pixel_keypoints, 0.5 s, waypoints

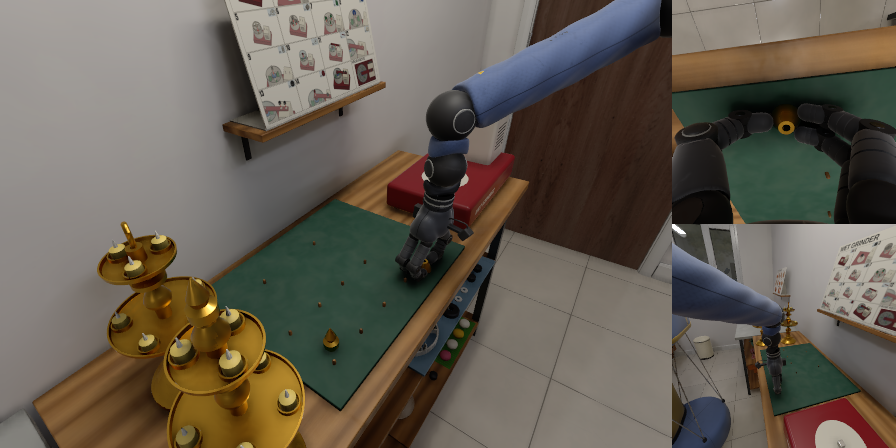R 206 101 854, -2 80 60, -74 40 -54, 26, tips 0 -24 158, 15 25 160, -15 24 160. Base. Camera 1373, -5 -82 -57

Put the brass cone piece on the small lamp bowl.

R595497494590554490582563499t500505498i500495498m500496499 B500500500
